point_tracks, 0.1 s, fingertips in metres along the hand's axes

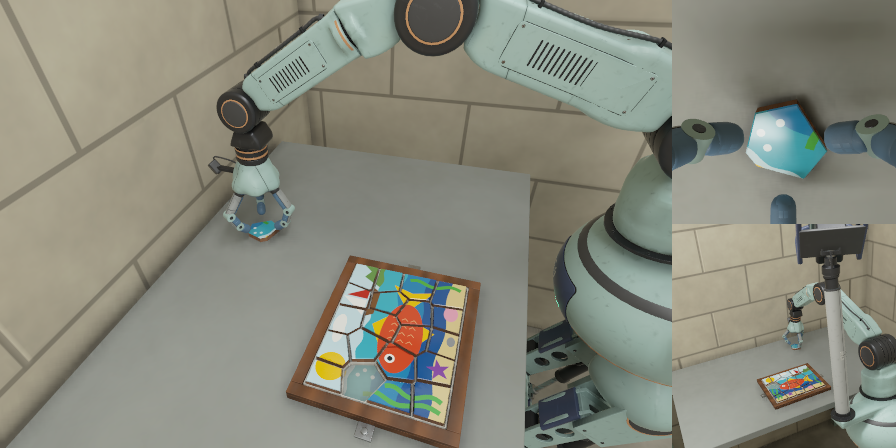R -153 -4 879, 1 79 61, 77 -40 50, 57, tips 0 -36 138, 32 18 138, -32 18 139. Base. Camera 580, -5 -77 -64
0: (253.8, 171.1, 0.806)
1: (244.9, 228.7, 0.860)
2: (276.9, 214.0, 0.898)
3 thumb: (0.000, -0.036, 0.138)
4 index: (0.032, 0.018, 0.138)
5 middle: (-0.032, 0.018, 0.139)
base: (0.000, 0.000, 0.000)

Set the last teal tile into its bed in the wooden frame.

0: (254.3, 176.0, 0.813)
1: (245.6, 232.9, 0.867)
2: (277.0, 218.1, 0.905)
4 index: (0.032, 0.017, 0.138)
5 middle: (-0.032, 0.018, 0.138)
